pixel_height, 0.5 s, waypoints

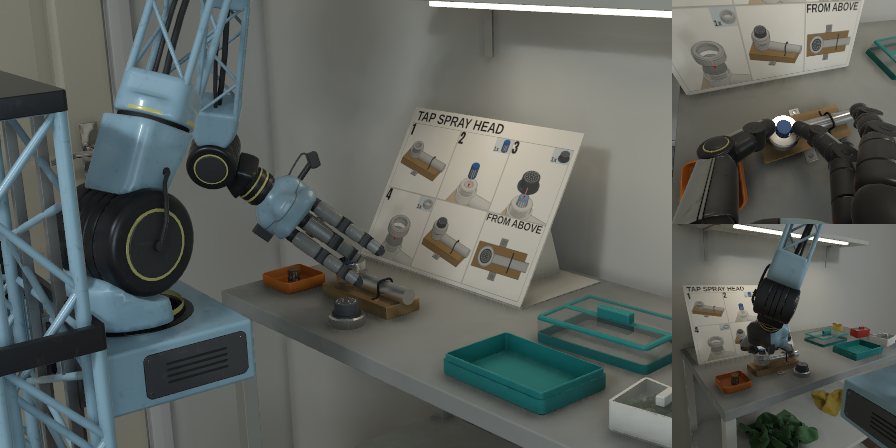R -13 544 1809, 73 66 19, 29 -5 -96, 22, tips 0 -24 176, 30 95 177, 0 21 178, -30 94 177. Camera 628, -1 27 96, 100 5 0

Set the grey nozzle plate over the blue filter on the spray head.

R344239100500500500516t500490500i500527483m500509500r500528482
